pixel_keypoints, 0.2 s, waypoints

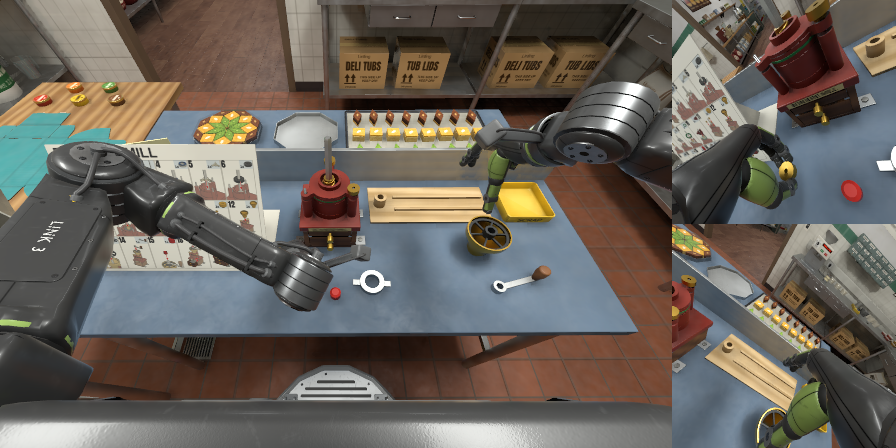R 266 -78 503, 0 58 82, 0 -82 58, 96, tips 15 -12 123, 24 106 124, 6 106 126, -10 40 66, -22 39 60. L -75 110 584, 0 59 81, 42 74 -53, 19, tips 15 -30 124, 24 -64 125, 6 -64 125, -10 -42 56, -22 -42 51. Base. Head 0 54. Camera 609, 0 -58 -81

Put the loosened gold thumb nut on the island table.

R674354501650473500631405501t500500500i500500500m500499500r500500500l501500499 L460557571468601566465587552t501487496i499506499m500505498r500502502l501502502 B500500500 E499500
